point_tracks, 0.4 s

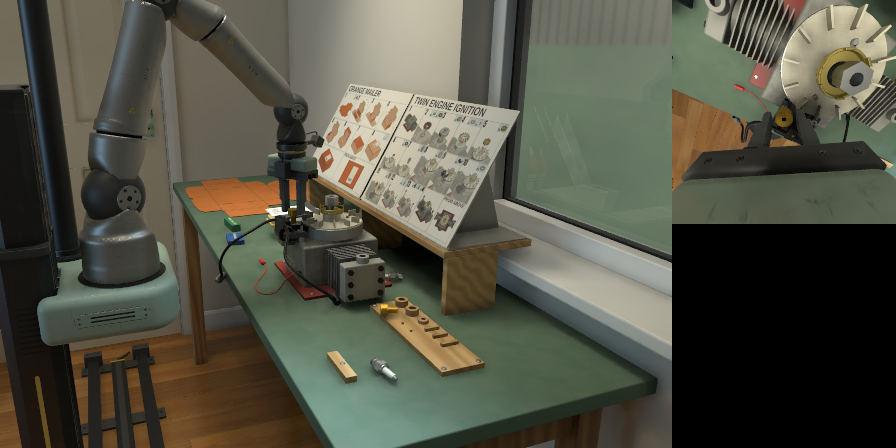R -99 -37 1411, 0 96 29, 82 16 -55, 34. Base. Camera 539, 0 -96 -29
0: (291.0, 155.4, 1.376)
1: (283.2, 205.1, 1.425)
2: (301.4, 208.6, 1.396)
base: (0.000, 0.000, 0.000)

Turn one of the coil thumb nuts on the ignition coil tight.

0: (290.9, 155.2, 1.375)
1: (279.5, 207.5, 1.403)
2: (304.6, 205.8, 1.417)
